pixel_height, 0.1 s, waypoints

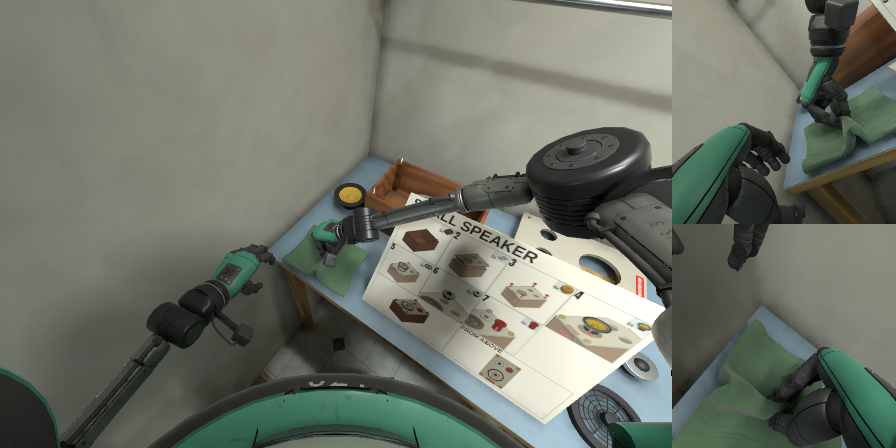R -31 607 375, 1 100 1, -79 0 61, 2, tips 14 32 125, 26 47 125, 8 51 125, -9 41 58, -21 40 52. L -177 542 279, 15 91 39, -35 42 -84, 46, tips 15 -17 124, 21 -77 125, 4 -77 125, -13 -77 121, -27 -79 109. Base. Head 0 50. Camera 627, -1 78 62, 100 1 0

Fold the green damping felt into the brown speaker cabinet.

R326252020500500500498t505535486i493488495m497485492r499502498l500501498 L263272085500502500501t500500500i500499501m501500500r500500500l500500500 B500500500 E499498
